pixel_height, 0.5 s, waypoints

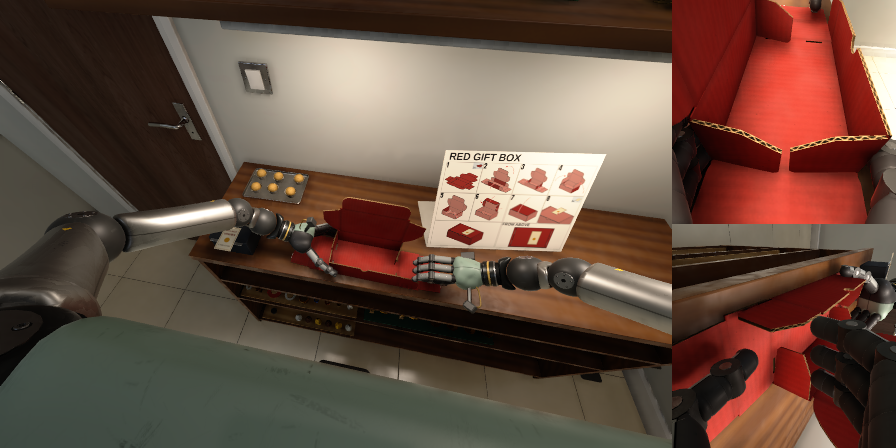R 237 649 282, -81 54 22, -55 -83 2, 39, tips 0 -29 145, 23 28 147, 0 28 146, -23 28 146. L 0 675 373, 89 43 -16, -18 1 -98, 118, tips 0 72 146, 23 -68 147, 0 -63 147, -23 -63 147. Base. Head 11 55. Camera 706, 0 82 57, 100 0 0

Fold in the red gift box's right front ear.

R411279057481508506501t500500500i500500500m500500500r500500500 L335249031499500500485t500489504i500500500m500509501r500513502 B500500500 E499499
